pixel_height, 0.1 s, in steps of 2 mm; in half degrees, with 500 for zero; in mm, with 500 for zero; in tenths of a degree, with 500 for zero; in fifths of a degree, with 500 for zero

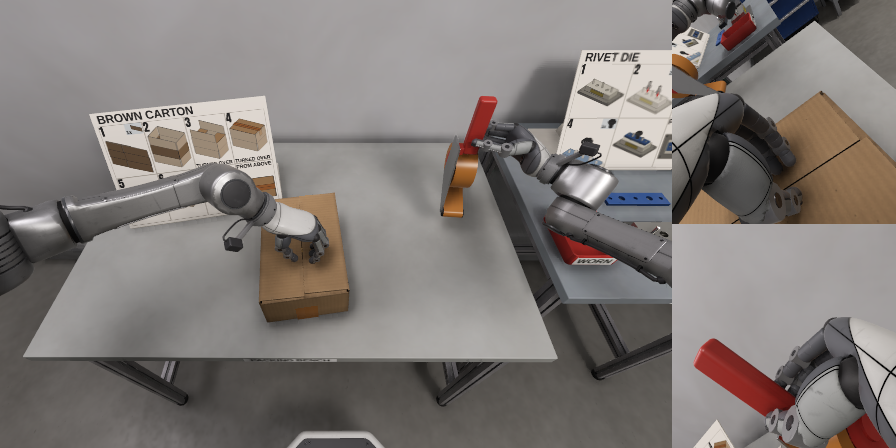R 308 453 595, -99 -1 12, 12 0 99, 15, tips 16 33 134, 24 65 136, 5 64 135, -12 64 131. L -73 609 387, 0 100 0, -99 0 -10, 22, tips 16 -33 133, 24 -71 134, 6 -71 134, -11 -74 131. Base. Head 0 52. Camera 1508, 0 79 62, 100 0 0

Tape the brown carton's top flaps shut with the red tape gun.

R451129530500494499485t503542480i497473488m501486493r500495498 L301257447500500500506t500504501i500498501m500499501 B500500500
